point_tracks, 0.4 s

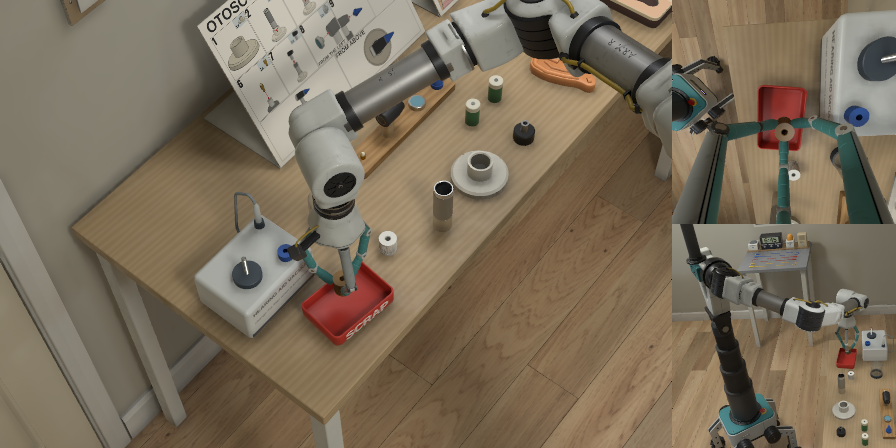R 9 89 1762, 6 58 81, -29 -77 57, 24, tips 0 -17 199, 16 9 199, -17 10 199. Base. Camera 2350, -6 -57 -82
0: (336.6, 236.3, 1.664)
1: (345.0, 290.7, 1.749)
2: (337.0, 268.5, 1.774)
3: (0.000, -0.017, 0.199)
4: (0.016, 0.009, 0.199)
5: (-0.017, 0.010, 0.199)
base: (0.000, 0.000, 0.000)

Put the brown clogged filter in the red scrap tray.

0: (338.4, 253.0, 1.701)
1: (345.3, 301.8, 1.790)
2: (340.0, 287.1, 1.807)
3: (0.000, -0.008, 0.196)
4: (0.004, 0.002, 0.195)
5: (-0.005, 0.001, 0.194)
